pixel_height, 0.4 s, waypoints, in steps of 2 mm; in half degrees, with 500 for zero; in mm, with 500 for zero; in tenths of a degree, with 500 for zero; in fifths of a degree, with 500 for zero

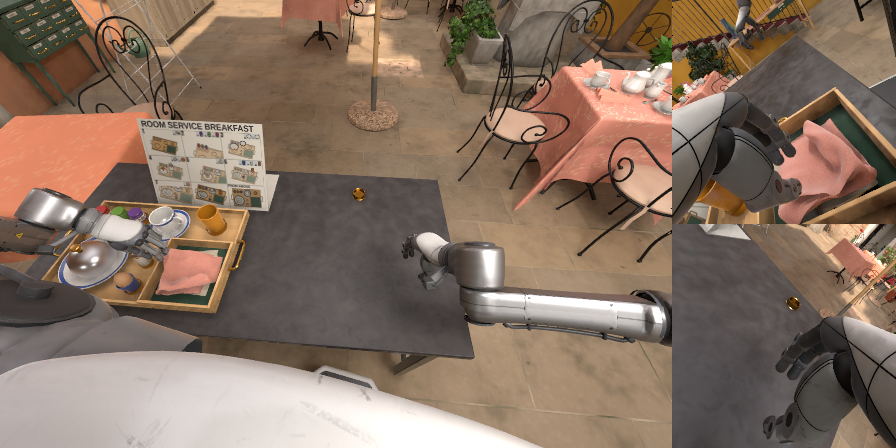R 211 624 311, 0 100 0, -29 0 96, 51, tips 13 17 134, 26 84 135, 7 85 135, -11 43 72. L -508 637 346, 15 99 -1, -99 15 2, 24, tips 15 -31 134, 25 -71 135, 7 -71 135, -11 -43 72. Base. Head 14 54. Camera 1575, 0 81 58, 100 0 0

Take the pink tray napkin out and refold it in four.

R414264476500500500499t500500500m500499500r500500500 L149249481500494509499t500500500i500500500m500500500r500500500 B500499500
